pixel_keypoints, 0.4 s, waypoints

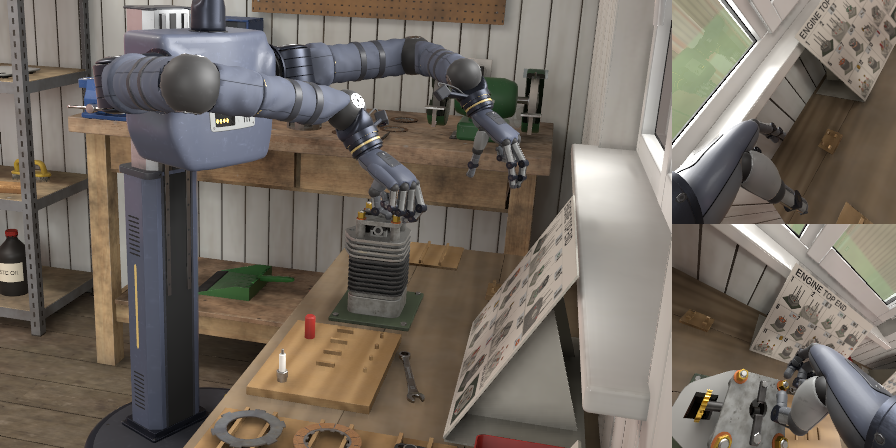R 107 -1 1514, -3 96 29, 85 18 -50, 10, tips 17 29 106, 18 65 108, 7 44 74, -10 41 64, -21 39 59. L 326 -99 1744, -5 96 29, -73 -23 64, 94, tips 15 8 124, 24 -101 125, 6 -101 125, -10 -41 66, -21 -39 60. Base. Camera 608, 4 -96 -29

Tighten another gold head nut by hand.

R562400500549495500568500500t500500500i500500500m500500500r500499502l501500500 L661342500632420500678436500t500500500i500500500m500501500l500500500
